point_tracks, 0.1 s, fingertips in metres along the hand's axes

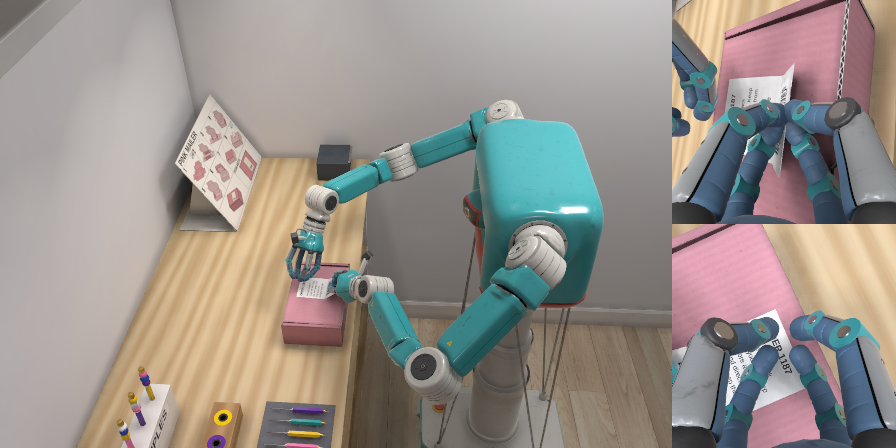R -98 139 1754, -28 95 11, -30 -19 93, 16, tips 0 -14 123, 15 0 123, 0 15 123, -15 0 123. L 0 161 1756, -44 1 90, 84 -33 42, 2, tips 0 9 122, 4 0 122, 0 -7 123, -6 0 123. Base. Camera 2196, -5 -77 -64
0: (311.0, 232.2, 1.741)
1: (300.2, 276.5, 1.737)
2: (296.9, 273.0, 1.771)
3 thumb: (0.000, -0.014, 0.123)
4 index: (0.015, 0.000, 0.123)
5 middle: (0.000, 0.015, 0.123)
6 ring: (-0.015, 0.000, 0.123)
10: (356.2, 286.2, 1.649)
11: (338.5, 281.4, 1.761)
12: (331.5, 284.4, 1.752)
13 thumb: (0.000, 0.009, 0.122)
14 index: (0.004, 0.000, 0.122)
15 middle: (0.000, -0.007, 0.123)
16 ring: (-0.006, 0.000, 0.123)
base: (0.000, 0.000, 0.000)

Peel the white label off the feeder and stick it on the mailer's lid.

0: (311.9, 237.0, 1.751)
1: (301.1, 281.0, 1.748)
2: (297.9, 277.4, 1.781)
4 index: (0.014, 0.000, 0.123)
10: (356.2, 287.0, 1.651)
11: (338.4, 282.5, 1.763)
12: (332.1, 285.3, 1.754)
13 thumb: (0.000, -0.004, 0.114)
14 index: (-0.025, 0.000, 0.097)
15 middle: (0.000, 0.023, 0.098)
16 ring: (0.026, -0.004, 0.094)
